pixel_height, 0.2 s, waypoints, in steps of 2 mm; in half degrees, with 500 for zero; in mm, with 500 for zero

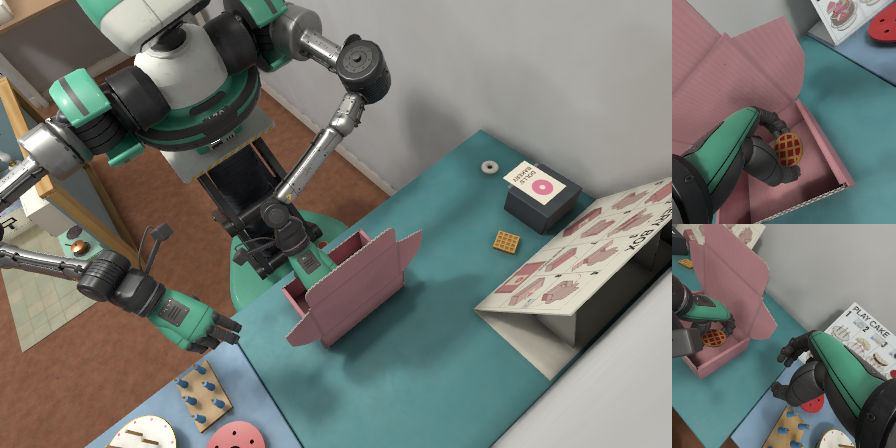R -330 689 269, 14 98 11, 84 -7 -54, 32, tips 15 24 124, 23 70 125, 6 70 126, -10 40 66, -21 39 60. L -179 820 374, 1 100 -1, -61 1 79, 50, tips 15 -11 125, 24 -76 126, 7 -76 125, -10 -43 57, -22 -41 52. Camera 1633, -14 82 56, 98 17 0

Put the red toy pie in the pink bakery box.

R223325472500500500499t501500501i500501500m500500499r500500500l500500499 L324304380500500500486t499491499i499505499m500504499r500500500l501501500
